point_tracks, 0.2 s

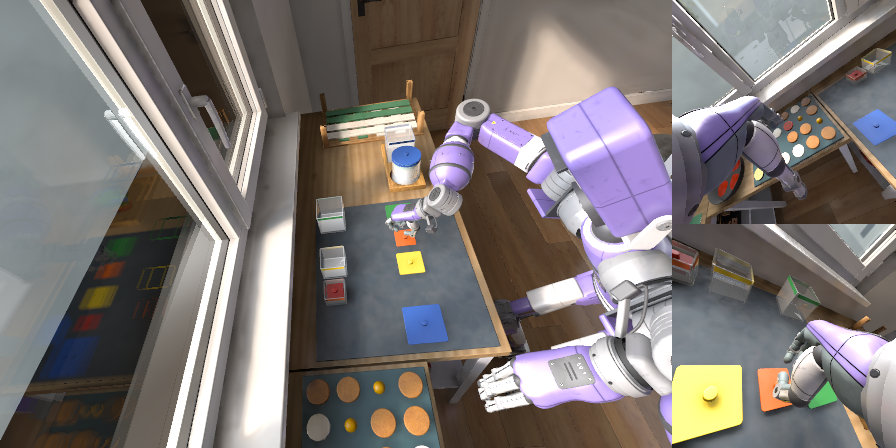R 214 29 1055, 10 61 79, -86 -34 37, 8, tips 17 31 106, 18 63 108, 6 43 74, -10 40 66. L 290 246 498, 14 62 77, 99 -12 -8, 96, tips 15 12 123, 21 -106 124, 4 -106 125, -13 -107 122. Base. Camera 915, -13 -62 -77
0: (403.0, 208.1, 0.961)
1: (404.5, 233.4, 1.050)
2: (396.6, 230.4, 1.060)
3: (0.017, 0.031, 0.106)
4: (0.018, 0.063, 0.108)
5: (0.006, 0.043, 0.074)
6: (-0.010, 0.040, 0.066)
10: (553.4, 360.3, 0.405)
11: (562.4, 379.7, 0.493)
12: (484.6, 385.9, 0.502)
13: (0.015, 0.012, 0.123)
14: (0.021, -0.106, 0.124)
15: (0.004, -0.106, 0.125)
16: (-0.013, -0.107, 0.122)
base: (0.000, 0.000, 0.000)

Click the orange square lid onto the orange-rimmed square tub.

0: (406.4, 206.5, 0.970)
1: (407.8, 231.7, 1.059)
2: (400.0, 228.6, 1.070)
4: (0.017, 0.063, 0.108)
5: (0.007, 0.044, 0.074)
10: (553.0, 360.2, 0.405)
11: (562.1, 379.7, 0.494)
12: (484.3, 386.0, 0.503)
